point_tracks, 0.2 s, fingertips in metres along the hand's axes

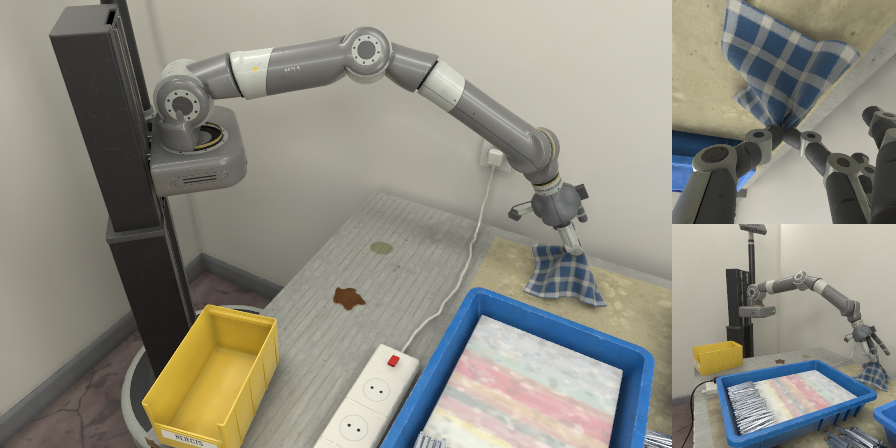R 553 47 1176, 53 72 45, 20 -62 76, 0, tips 0 -13 177, 30 94 176, 0 8 179, -30 94 176. Camera 861, 0 -80 -60
0: (556.6, 205.1, 1.122)
1: (574.6, 246.2, 1.168)
2: (573.2, 240.6, 1.183)
3 thumb: (0.000, -0.013, 0.177)
4 index: (0.030, 0.094, 0.176)
5 middle: (0.000, 0.008, 0.179)
6 ring: (-0.030, 0.094, 0.176)

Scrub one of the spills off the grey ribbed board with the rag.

0: (558.6, 199.2, 1.113)
1: (576.6, 240.8, 1.159)
2: (575.2, 235.2, 1.174)
3 thumb: (0.000, 0.018, 0.159)
5 middle: (0.000, -0.039, 0.147)
